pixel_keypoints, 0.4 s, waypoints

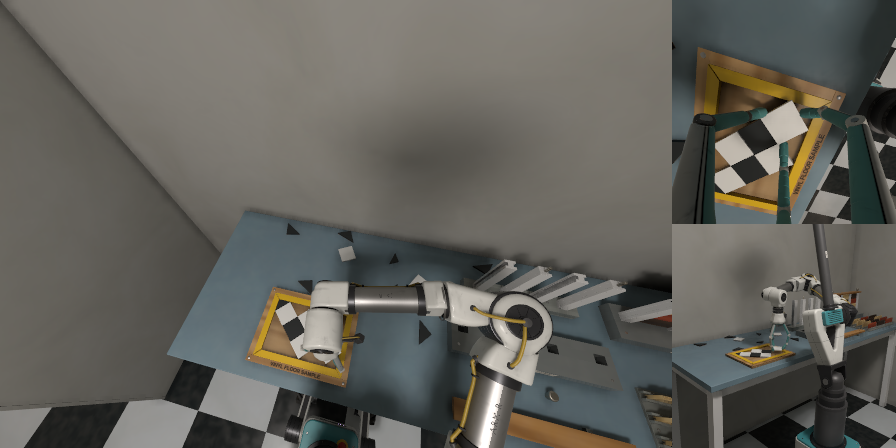R -22 378 736, 1 55 84, -44 75 -49, 59, tips 0 -36 199, 29 17 199, -33 19 199. Base. Camera 861, 0 -55 -83

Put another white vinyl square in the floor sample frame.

R487681502494673496484704507t500506499i497498500m507492498 B500500500
